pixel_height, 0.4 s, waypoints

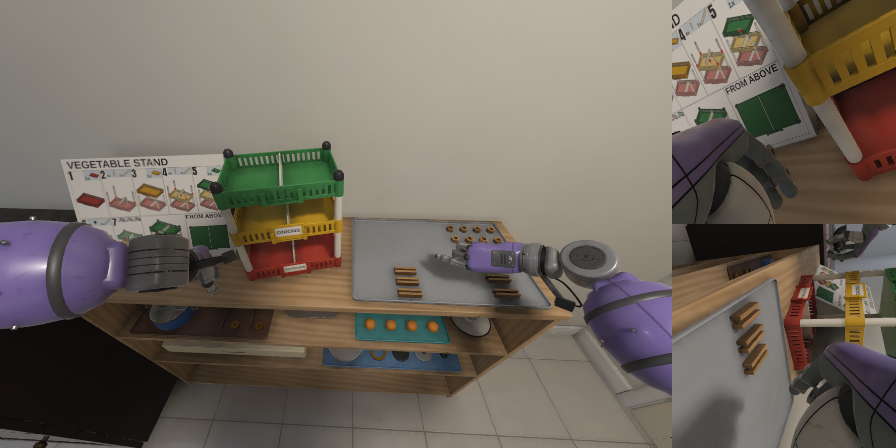R 322 447 375, -2 66 75, -100 -2 -2, 71, tips 15 -12 123, 15 106 124, 6 43 74, -10 40 66. L -280 442 295, 0 100 0, 49 0 -87, 26, tips 15 -26 124, 23 -68 125, 6 -67 126, -10 -40 66. Base. Head 11 42. Camera 539, 0 67 74, 100 0 0

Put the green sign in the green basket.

R503252086500507499501t500500500i500500500m500500499r500500500 L212281097500500500499t500500500r500500500 B500500500
